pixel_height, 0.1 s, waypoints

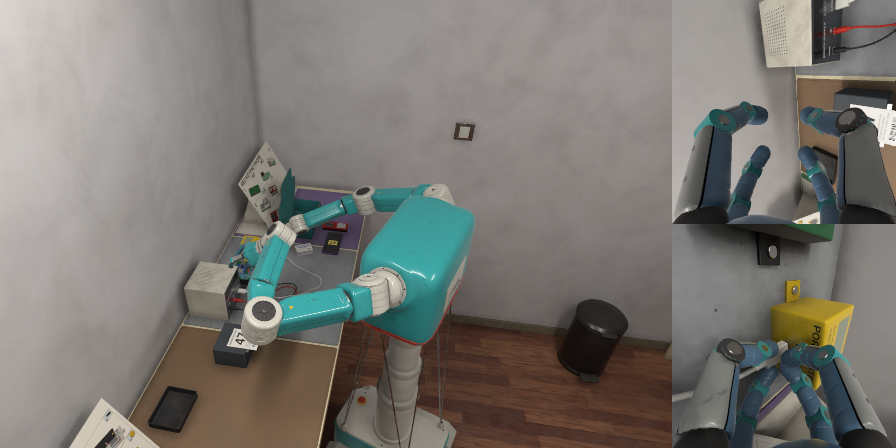R -288 1281 1596, -75 65 12, -35 -55 76, 7, tips 0 -16 122, 6 0 118, 0 4 117, -17 0 122. L -285 996 1145, -66 72 21, 70 48 53, 43, tips 0 29 123, 28 0 123, 0 -28 123, -28 0 123. Base. Camera 1319, 1 59 81, 100 -2 0

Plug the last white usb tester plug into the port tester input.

R261246038499500501493t500523486i480500484m500482486r532500478 L238265322500499501501t500501500i500500499m500501500r499500500 B500500500
